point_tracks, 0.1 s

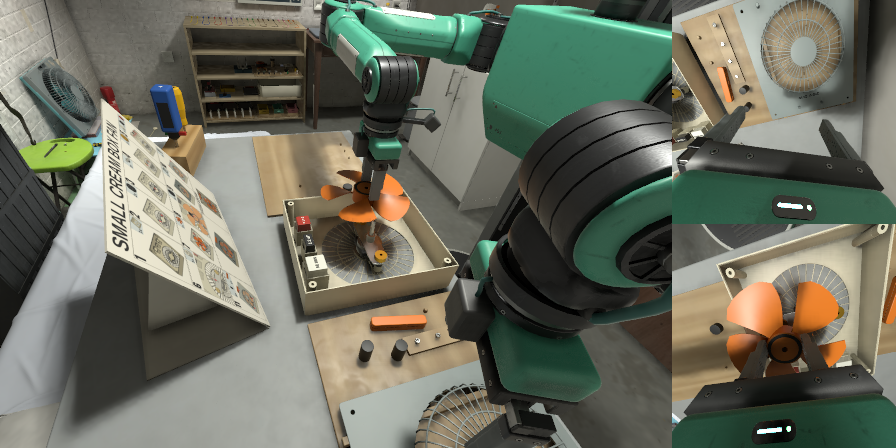R 71 -79 639, -8 74 67, 21 67 -72, 50. L 125 140 290, -7 75 66, -13 65 -75, 110. Base. Camera 1302, 8 -74 -66
0: (379.3, 130.6, 0.559)
1: (364.6, 175.7, 0.663)
2: (374.3, 195.0, 0.614)
10: (529.8, 296.1, 0.210)
11: (482.9, 455.2, 0.241)
12: (456.1, 311.8, 0.338)
base: (0.000, 0.000, 0.000)

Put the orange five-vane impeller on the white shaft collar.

0: (389.3, 142.9, 0.533)
1: (372.7, 189.3, 0.634)
2: (382.7, 207.3, 0.591)
10: (529.4, 296.2, 0.211)
11: (482.8, 455.2, 0.241)
12: (456.0, 312.0, 0.338)
